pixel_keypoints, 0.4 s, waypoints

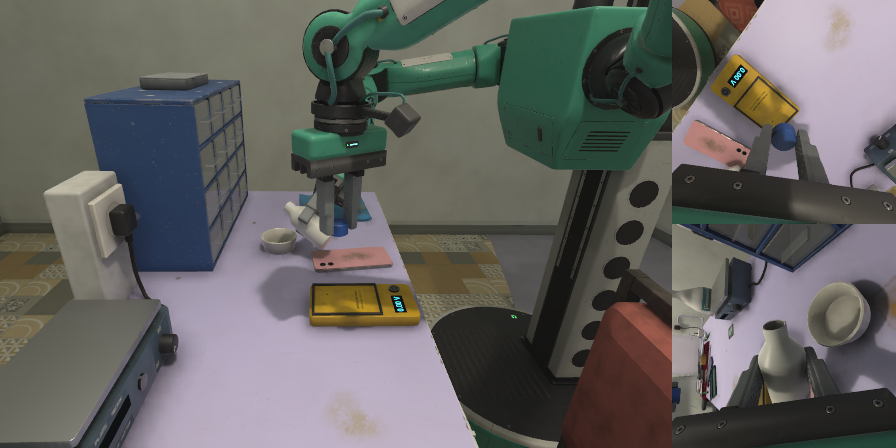R -60 -2 743, -49 75 -44, -17 41 90, 45. L 3 -3 512, -2 91 41, -83 21 -52, 27. Camera 375, 3 -91 -41

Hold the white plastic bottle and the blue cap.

R497432502468489507466507494 L504358500490500505513491496
